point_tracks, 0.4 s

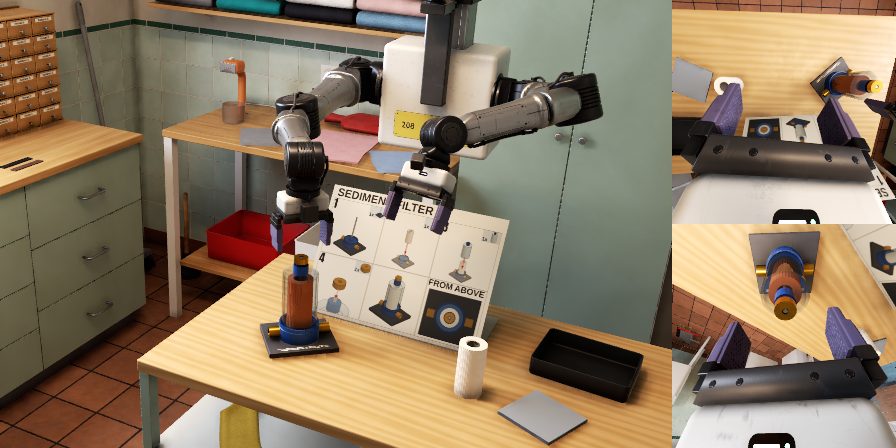R -71 33 1665, -5 92 38, 92 -11 38, 94. L 149 -8 1554, -33 94 -5, -81 -26 52, 94. Base. Camera 911, 5 -92 -38
0: (302.3, 184.0, 1.620)
1: (274.2, 242.4, 1.643)
2: (326.0, 235.7, 1.687)
10: (433.2, 160.0, 1.560)
11: (387.6, 211.1, 1.584)
12: (438.7, 226.5, 1.525)
base: (0.000, 0.000, 0.000)

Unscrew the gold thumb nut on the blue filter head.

0: (302.4, 199.8, 1.636)
1: (285.5, 255.8, 1.670)
2: (315.2, 251.8, 1.695)
10: (433.3, 160.0, 1.560)
11: (387.6, 211.1, 1.584)
12: (438.8, 226.5, 1.525)
